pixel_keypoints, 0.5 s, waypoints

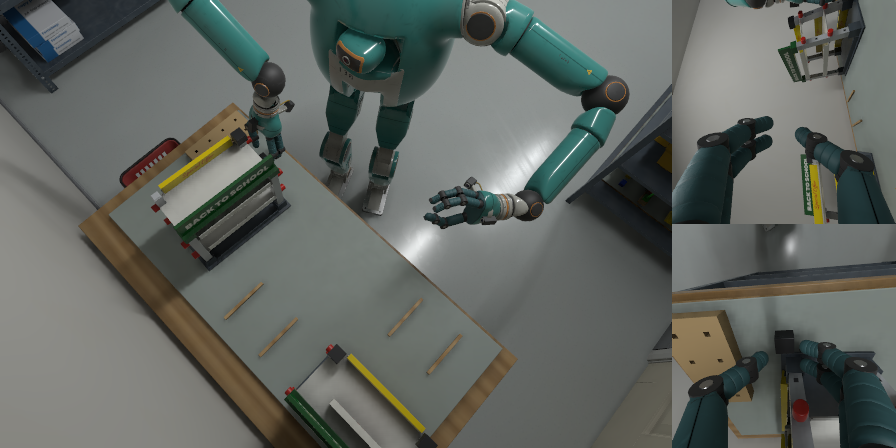R -186 -190 1154, -19 48 86, 70 67 -23, 34, tips 0 -26 146, 12 25 147, -12 25 147. L 211 -29 965, -96 6 -29, -20 59 78, 24, tips 0 21 146, 12 -20 147, -12 -20 147. Base. Camera 1092, 1 -34 -94

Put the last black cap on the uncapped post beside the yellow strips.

R429355531419389530434412528i500501500m500500500 L645475500t500500500i500500500m500500500 B500500500
